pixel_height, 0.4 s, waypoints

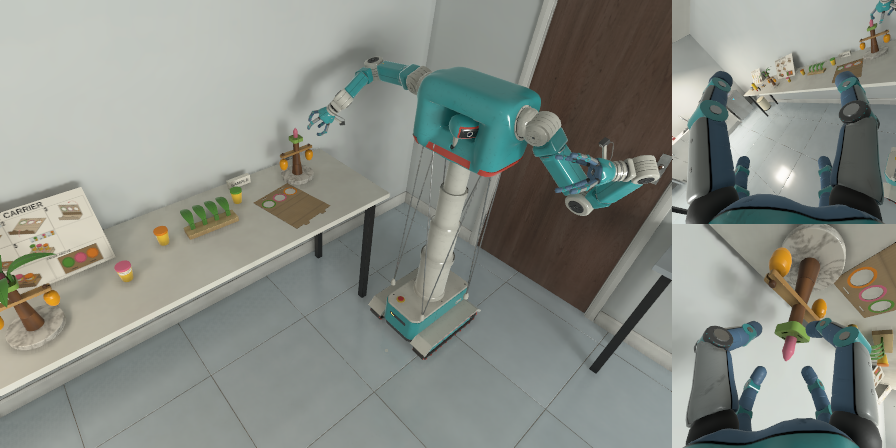R -85 877 1801, -63 75 23, -59 -26 -77, 65, tips 0 -39 123, 39 0 123, 0 39 123, -39 0 123. L 709 642 1035, -99 13 8, 5 -21 98, 126, tips 0 73 123, 73 0 123, 0 -73 123, -73 0 123. Base. Camera 1163, 1 64 77, 100 -2 0

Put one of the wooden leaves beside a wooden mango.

R314126286500500500501t500500500i501500500m500500500r500500500 L565173522 B589500500
